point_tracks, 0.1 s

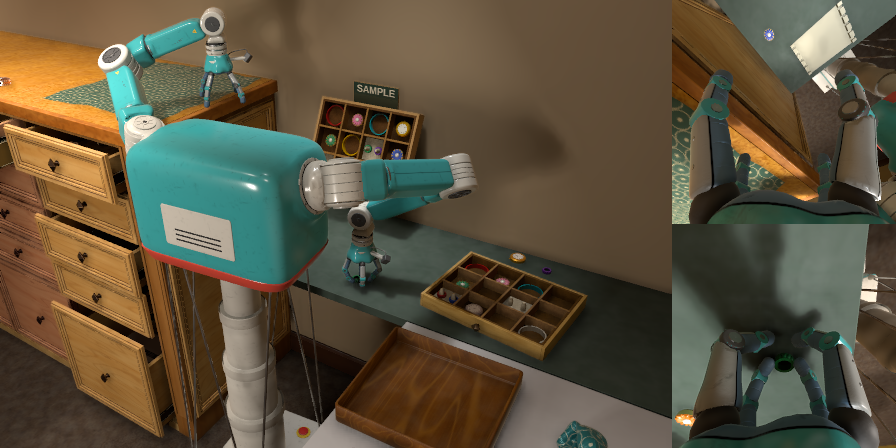R 74 159 1737, 1 87 49, -100 1 0, 35, tips 0 -23 122, 20 0 121, 0 25 123, -25 0 123. L -336 -377 1784, 2 87 50, 89 21 -40, 126, tips 0 73 123, 73 0 123, 0 -73 123, -73 0 123. Base. Camera 1021, -2 -87 -50
0: (361.3, 242.6, 1.677)
1: (370.4, 278.1, 1.737)
2: (351.4, 278.4, 1.737)
3: (0.000, -0.023, 0.122)
4: (0.020, 0.000, 0.121)
5: (0.000, 0.025, 0.123)
6: (-0.025, 0.000, 0.123)
10: (216.4, 54.6, 1.725)
11: (241.7, 98.6, 1.755)
12: (201.2, 92.4, 1.813)
13: (0.000, 0.073, 0.123)
14: (0.073, 0.000, 0.123)
15: (0.000, -0.073, 0.123)
16: (-0.073, 0.000, 0.123)
base: (0.000, 0.000, 0.000)

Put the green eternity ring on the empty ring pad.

0: (361.3, 242.6, 1.677)
1: (367.8, 278.2, 1.737)
2: (354.0, 278.3, 1.737)
3: (0.000, -0.023, 0.121)
4: (0.020, 0.000, 0.120)
5: (0.000, 0.020, 0.120)
6: (-0.019, 0.000, 0.121)
